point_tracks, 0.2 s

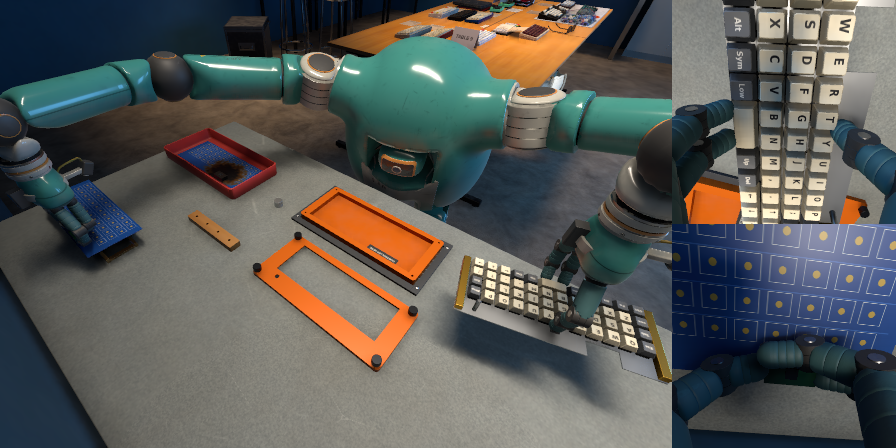R -500 20 628, 0 72 69, 87 34 -36, 10, tips 0 -18 129, 12 -7 123, -12 26 131. L 310 103 446, 0 70 71, -41 65 -64, 66, tips 0 42 145, 12 -42 147, -12 -41 147. Base. Camera 501, 1 -72 -69
0: (41.7, 183.9, 0.545)
1: (75.9, 230.6, 0.633)
2: (84.8, 236.0, 0.622)
3: (0.000, -0.018, 0.129)
4: (0.012, -0.007, 0.123)
5: (-0.012, 0.026, 0.131)
10: (610.7, 240.1, 0.360)
11: (558.3, 323.4, 0.418)
12: (556.3, 273.9, 0.473)
13: (0.000, 0.042, 0.145)
14: (0.012, -0.042, 0.147)
15: (-0.012, -0.041, 0.147)
base: (0.000, 0.000, 0.000)

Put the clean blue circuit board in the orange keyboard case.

0: (33.6, 173.7, 0.530)
1: (71.3, 223.7, 0.616)
2: (77.3, 227.4, 0.609)
3: (0.000, -0.002, 0.119)
5: (-0.012, 0.002, 0.121)
10: (611.3, 239.1, 0.359)
11: (558.5, 317.9, 0.422)
12: (556.9, 277.1, 0.468)
13: (0.000, 0.013, 0.139)
14: (0.012, -0.018, 0.143)
15: (-0.012, -0.018, 0.143)
